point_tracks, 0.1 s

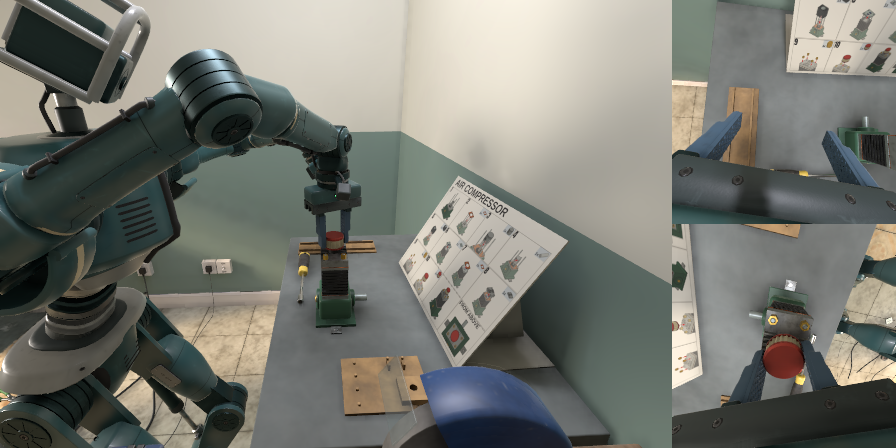R -5 32 735, 1 92 39, -89 19 -42, 43. L 14 -82 949, 51 82 27, -13 38 -92, 98. Base. Camera 497, -1 -93 -38
0: (331.9, 184.6, 0.689)
1: (345.3, 235.0, 0.749)
2: (319.4, 240.9, 0.722)
10: (317.8, 156.6, 0.916)
11: (337.4, 200.7, 0.894)
12: (342.3, 187.9, 1.003)
base: (0.000, 0.000, 0.000)

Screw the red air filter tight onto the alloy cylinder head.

0: (331.7, 184.5, 0.690)
1: (345.4, 236.2, 0.743)
2: (318.6, 239.6, 0.727)
10: (317.7, 156.6, 0.916)
11: (337.4, 200.7, 0.894)
12: (342.2, 187.9, 1.003)
